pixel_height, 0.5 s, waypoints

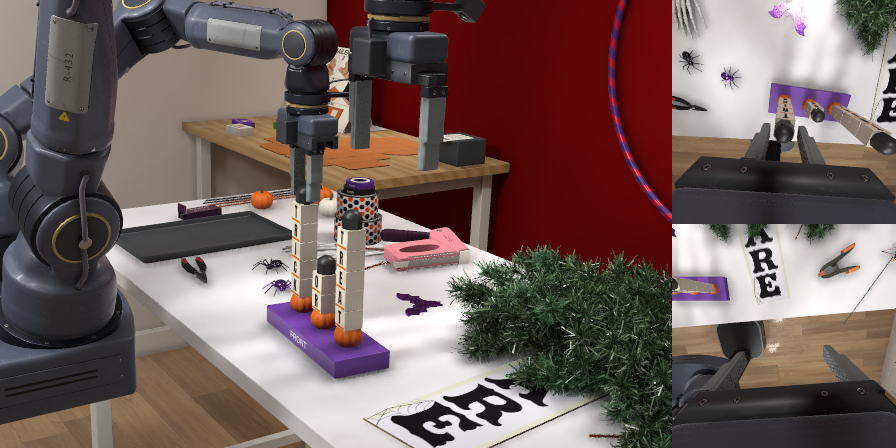R 64 188 957, 0 100 0, 54 0 -84, 110. L -38 343 1389, 0 100 0, 51 0 -86, 38. Base. Camera 571, 1 27 96, 100 -3 0

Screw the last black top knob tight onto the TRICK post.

R392146383 L305189227500371499500 B500500500
